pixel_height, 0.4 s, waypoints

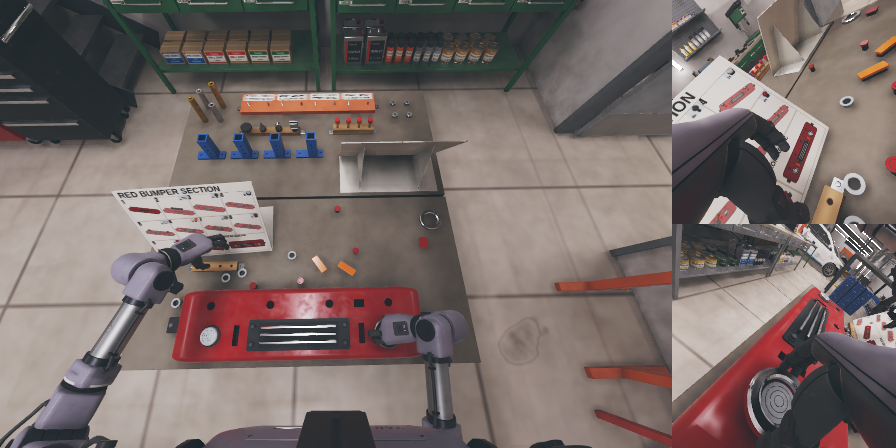R 165 797 -61, 0 100 -2, -99 0 -11, 80, tips 15 0 124, 25 94 126, 5 95 125, -12 42 57, -27 39 53. L -391 732 174, 2 100 2, -57 3 -82, 64, tips 15 -8 124, 24 -86 125, 5 -86 125, -11 -40 66, -27 -37 59. Base. Head 0 69. Camera 875, 0 93 36, 100 0 0

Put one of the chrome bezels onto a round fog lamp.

R387333068500500500501t500499500i500500501m500501500r500499501l500499501 L215255143500500500501t500500500i500500500m500500500r500500500l500500500 B500500500
